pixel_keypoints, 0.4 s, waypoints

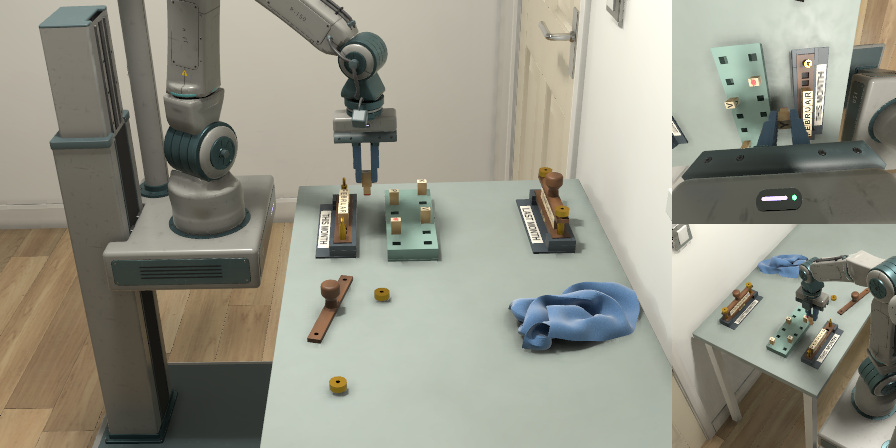R 56 -89 1648, 4 88 47, -100 3 5, 17. Camera 1594, -4 -88 -47

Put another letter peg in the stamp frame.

R503360490511452491500452490
